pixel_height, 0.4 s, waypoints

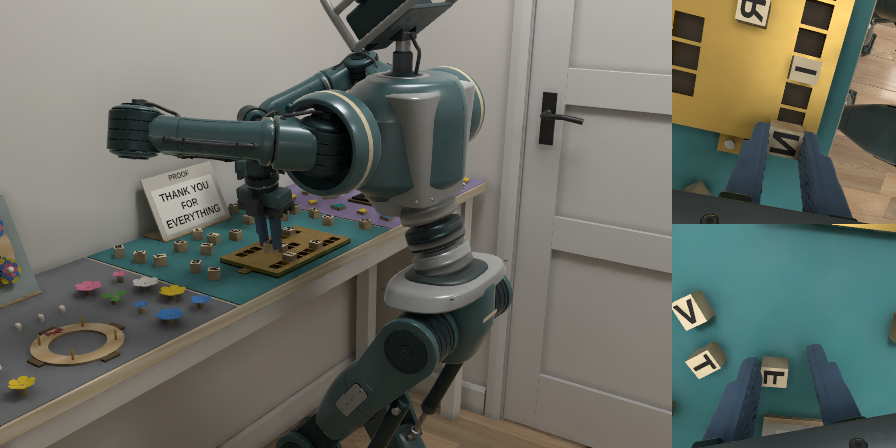R -194 551 1832, 1 100 0, -27 0 -96, 36. L -134 541 1527, 9 99 14, 83 0 -56, 23. Base. Camera 609, 0 31 95, 100 0 0

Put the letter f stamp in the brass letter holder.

R248205045500535500500 L281243055501501500490 B500500500
